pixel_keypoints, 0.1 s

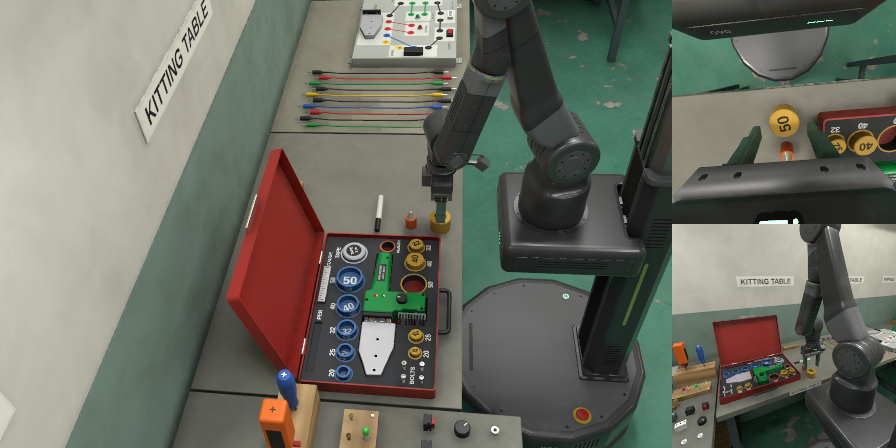R 247 -41 1563, 9 69 72, -13 73 -68, 65. Base. Camera 1191, -9 -69 -72

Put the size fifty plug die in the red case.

R605418502 B500500500
